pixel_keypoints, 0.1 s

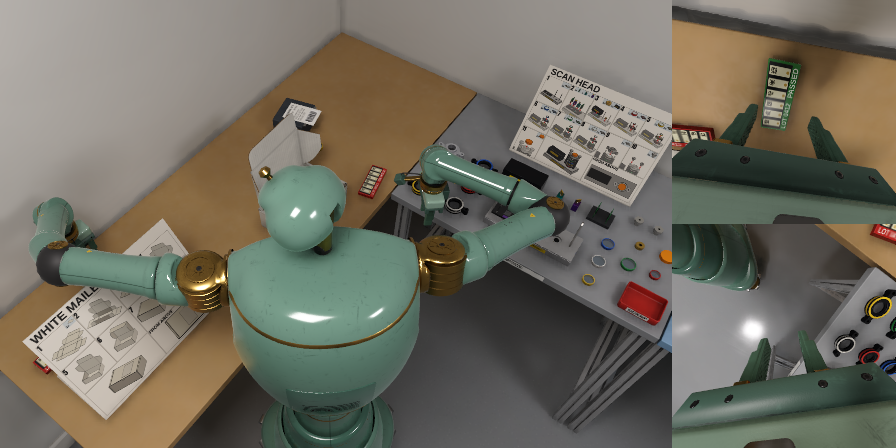R 248 -27 1582, 0 60 80, -8 -80 59, 40. L -708 101 1611, 0 59 81, 65 -61 45, 71. Base. Camera 2301, 0 -59 -81

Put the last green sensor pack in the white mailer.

R594442500 L228520499257541499231573498 B500500500
